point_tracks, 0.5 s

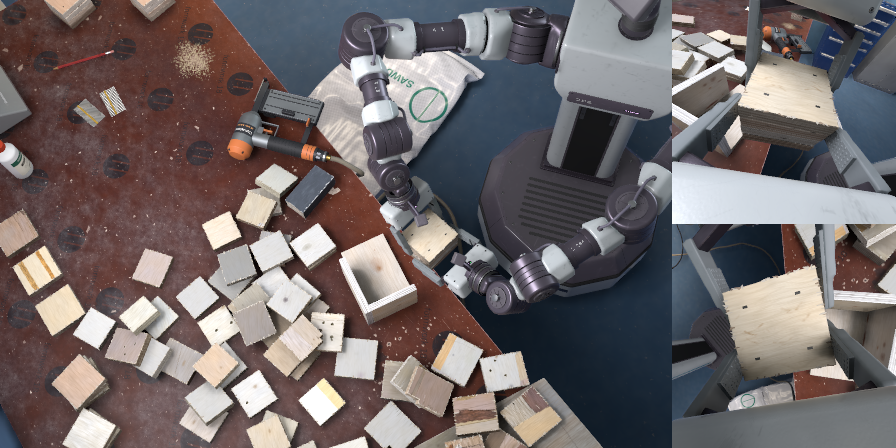R 197 23 1852, 39 60 69, -72 67 -18, 92. L 224 52 1842, -57 -43 70, 72 -67 18, 104. Camera 1912, -11 -37 -92
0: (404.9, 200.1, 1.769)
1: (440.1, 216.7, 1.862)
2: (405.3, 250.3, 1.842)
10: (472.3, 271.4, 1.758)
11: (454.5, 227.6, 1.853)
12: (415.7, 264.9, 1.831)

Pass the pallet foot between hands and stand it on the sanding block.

0: (388.1, 184.3, 1.788)
1: (420.2, 207.8, 1.876)
2: (389.6, 231.8, 1.863)
10: (492.1, 280.2, 1.727)
11: (470.1, 236.2, 1.822)
12: (433.2, 276.4, 1.798)
